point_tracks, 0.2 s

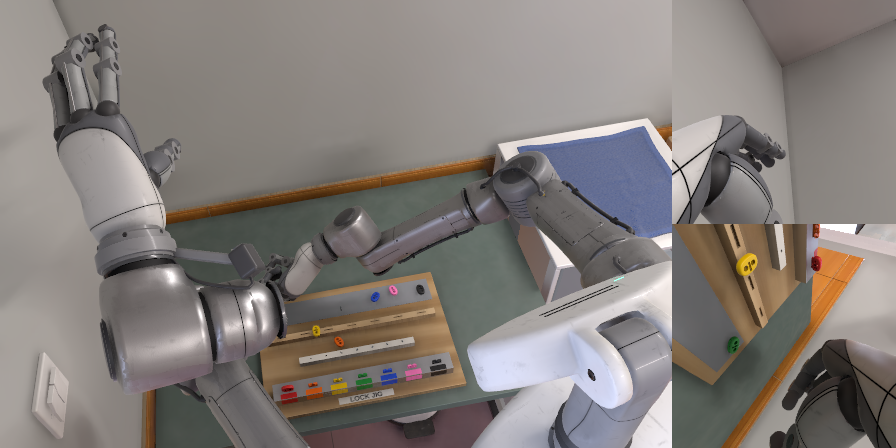R -151 110 1384, -80 -3 60, -29 89 -35, 13, tips 16 30 122, 18 72 124, 7 47 80, -11 43 71. L -183 -118 622, -3 -64 77, 44 68 58, 104, tips 9 10 133, 25 -112 135, 6 -113 135, -11 -113 131. Base. Camera 1235, -8 -65 -76
0: (307.5, 280.4, 1.313)
1: (265.2, 268.7, 1.390)
2: (260.0, 283.2, 1.379)
3: (0.016, 0.030, 0.122)
4: (0.018, 0.072, 0.124)
5: (0.007, 0.047, 0.080)
6: (-0.011, 0.043, 0.071)
10: (109.0, 170.9, 0.530)
11: (177.5, 146.2, 0.658)
12: (96.3, 40.9, 0.586)
13: (0.009, 0.010, 0.133)
14: (0.025, -0.112, 0.135)
15: (0.006, -0.113, 0.135)
16: (-0.011, -0.113, 0.131)
base: (0.000, 0.000, 0.000)

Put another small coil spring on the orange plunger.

0: (306.7, 269.6, 1.330)
1: (283.2, 258.4, 1.437)
2: (273.1, 268.8, 1.425)
5: (0.006, 0.047, 0.080)
10: (109.9, 170.2, 0.530)
11: (178.0, 145.6, 0.659)
12: (96.9, 40.4, 0.587)
